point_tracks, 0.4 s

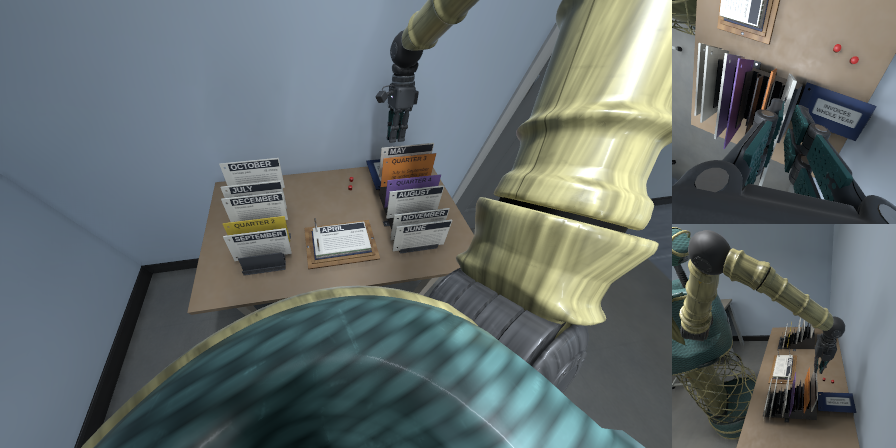R 201 -297 777, 4 76 65, -15 -64 76, 13. Base. Head -30 54. Camera 1476, 0 -59 -81
0: (400.1, 94.1, 0.699)
1: (396.7, 136.0, 0.765)
2: (393.3, 132.6, 0.790)
base: (0.000, 0.000, 0.000)
head: (-0.525, 0.942)

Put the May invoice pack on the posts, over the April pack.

0: (398.6, 104.7, 0.718)
1: (395.5, 144.7, 0.783)
2: (392.1, 141.1, 0.808)
head: (-0.524, 0.942)
